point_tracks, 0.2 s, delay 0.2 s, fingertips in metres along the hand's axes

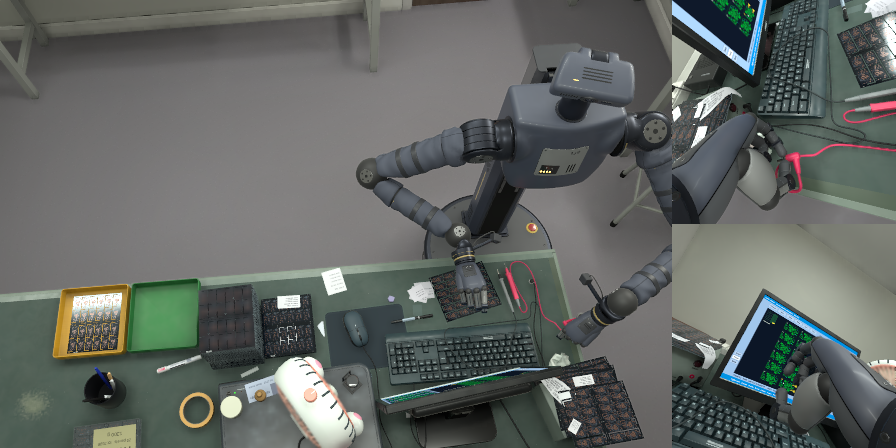R 406 241 1643, 23 93 27, -2 28 -96, 10, tips 18 29 106, 18 64 108, 6 44 74, -10 40 66, -21 39 59. L 676 306 1724, 10 24 97, 77 -63 8, 0, tips 17 -35 106, 19 -55 108, 7 -45 62, -10 -43 56, -22 -42 51. Base. Camera 2531, -3 -44 -90
0: (473.9, 270.1, 1.611)
1: (480.0, 307.3, 1.657)
2: (482.3, 311.8, 1.629)
3 thumb: (0.018, 0.029, 0.106)
4 index: (0.018, 0.064, 0.108)
5 middle: (0.006, 0.044, 0.074)
6 ring: (-0.010, 0.040, 0.066)
7 little: (-0.021, 0.039, 0.059)
10: (579.2, 324.7, 1.609)
11: (569.3, 325.6, 1.725)
12: (564.2, 330.1, 1.724)
13 thumb: (0.017, -0.035, 0.106)
14 index: (0.019, -0.055, 0.108)
15 middle: (0.007, -0.045, 0.062)
16 ring: (-0.010, -0.043, 0.056)
17 little: (-0.022, -0.042, 0.051)
base: (0.000, 0.000, 0.000)

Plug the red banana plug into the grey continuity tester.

0: (496.9, 268.1, 1.637)
1: (502.4, 307.1, 1.672)
2: (506.9, 310.1, 1.642)
3 thumb: (0.017, 0.029, 0.106)
4 index: (0.017, 0.064, 0.108)
6 ring: (-0.010, 0.041, 0.066)
7 little: (-0.022, 0.039, 0.059)
10: (573.9, 329.3, 1.590)
11: (557.0, 322.9, 1.710)
12: (552.9, 328.6, 1.708)
13 thumb: (0.018, -0.041, 0.103)
14 index: (0.020, -0.048, 0.104)
16 ring: (-0.010, -0.043, 0.055)
17 little: (-0.021, -0.042, 0.051)
